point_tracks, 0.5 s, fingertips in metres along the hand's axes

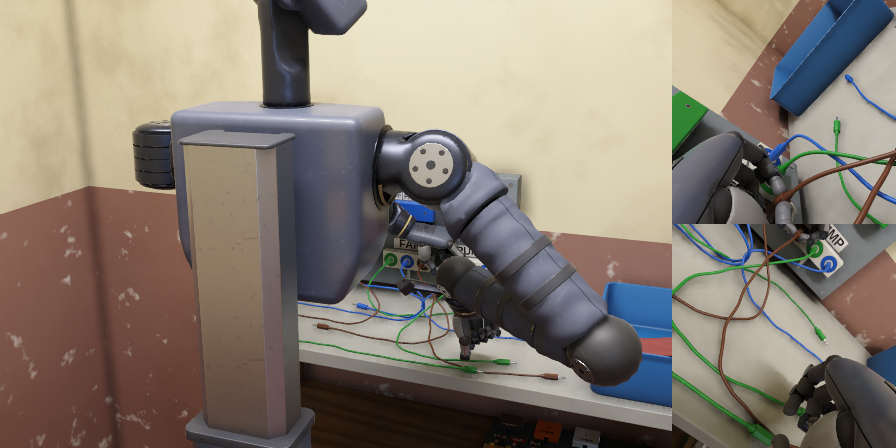R 253 245 1408, 11 96 27, 40 -29 87, 9, tips 18 30 107, 18 64 108, 6 43 74, -10 40 66, -21 39 60. L 258 112 1690, 41 85 34, -87 25 43, 0, tips 18 -37 105, 19 -57 108, 7 -45 63, -10 -43 56, -22 -42 51. Base. Camera 673, -2 -96 -28
0: (466.1, 294.3, 1.375)
1: (468.2, 357.3, 1.396)
2: (471.9, 350.5, 1.421)
3 thumb: (0.018, 0.030, 0.107)
4 index: (0.018, 0.064, 0.108)
5 middle: (0.006, 0.043, 0.074)
6 ring: (-0.010, 0.040, 0.066)
7 little: (-0.021, 0.039, 0.060)
10: (430.0, 227.9, 1.650)
11: (445.6, 273.9, 1.694)
12: (453.9, 271.9, 1.686)
13 thumb: (0.018, -0.037, 0.105)
14 index: (0.019, -0.057, 0.108)
15 middle: (0.007, -0.045, 0.063)
16 ring: (-0.010, -0.043, 0.056)
17 little: (-0.022, -0.042, 0.051)
base: (0.000, 0.000, 0.000)

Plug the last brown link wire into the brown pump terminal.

0: (446.8, 308.0, 1.392)
1: (449.2, 370.1, 1.412)
2: (453.0, 363.2, 1.437)
3 thumb: (0.017, 0.029, 0.107)
4 index: (0.018, 0.063, 0.107)
10: (429.9, 228.6, 1.646)
11: (444.8, 274.5, 1.693)
12: (454.5, 272.3, 1.683)
13 thumb: (0.018, -0.033, 0.105)
14 index: (0.018, -0.060, 0.107)
16 ring: (-0.011, -0.043, 0.056)
17 little: (-0.021, -0.042, 0.051)
